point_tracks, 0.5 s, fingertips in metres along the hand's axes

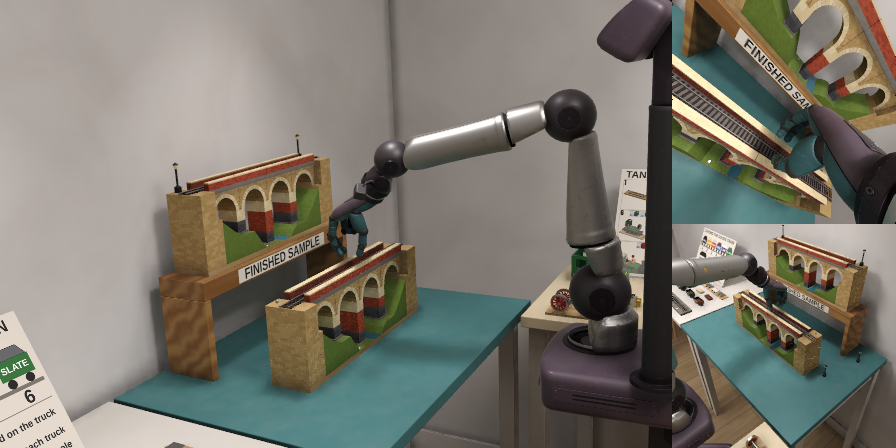R 32 57 1649, 11 93 34, -87 -8 49, 28, tips 15 26 125, 24 69 125, 6 69 125, -10 40 66, -22 40 59. Camera 643, -6 -97 -23
0: (343.7, 197.3, 1.608)
1: (359.3, 250.3, 1.637)
2: (340.0, 248.2, 1.661)
3 thumb: (0.015, 0.026, 0.125)
4 index: (0.024, 0.069, 0.125)
5 middle: (0.006, 0.069, 0.125)
6 ring: (-0.010, 0.040, 0.066)
7 little: (-0.022, 0.040, 0.059)

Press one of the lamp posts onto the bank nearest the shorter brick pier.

0: (353.7, 185.2, 1.747)
1: (367.2, 234.9, 1.772)
2: (349.0, 233.3, 1.795)
5 middle: (0.007, 0.069, 0.125)
7 little: (-0.021, 0.039, 0.059)
